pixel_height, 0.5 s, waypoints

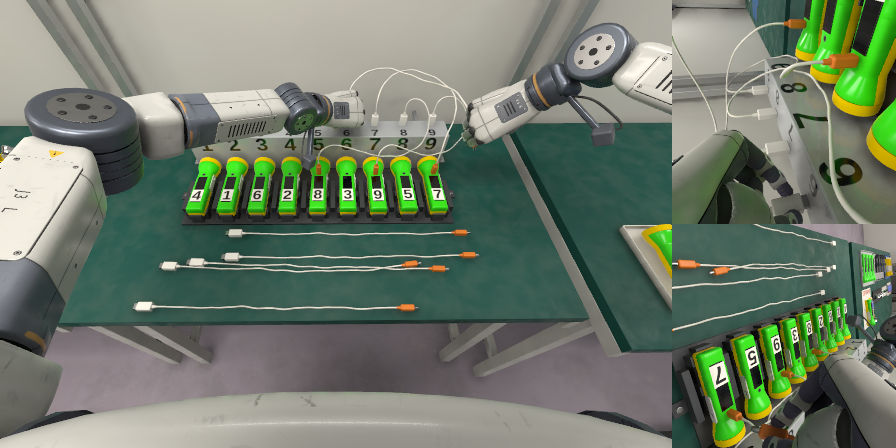R 278 405 490, 1 83 56, -91 24 -34, 2, tips 16 32 125, 17 53 126, 6 45 63, -10 43 56, -22 42 51. L 26 473 649, 1 63 78, -100 5 -3, 3, tips 14 -34 124, 16 -61 125, 7 -45 63, -10 -43 56, -22 -42 51. Base. Head 0 55. Camera 606, 0 82 57, 100 0 0

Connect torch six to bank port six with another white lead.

R473139200500500500498t501517495i501492497m500500500r500500500l500500500 L346122124499500498497t504484494i503517494m500500500r501500500l501501501 B500500500
